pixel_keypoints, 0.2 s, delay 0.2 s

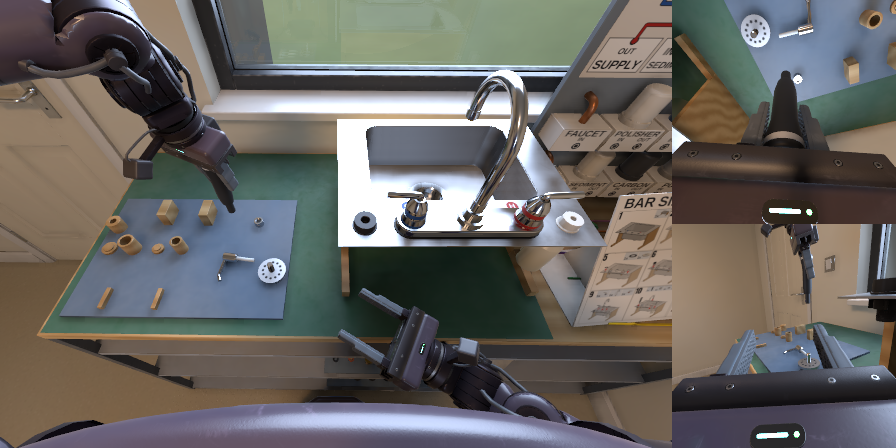R 33 148 466, -86 -49 12, 47 -71 53, 66. L -207 -81 525, 9 43 90, -90 -36 26, 32. Base. Head 0 53. Camera 646, 0 -60 -80

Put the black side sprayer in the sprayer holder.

R586694500 L402348409428423421436431433 B500500500
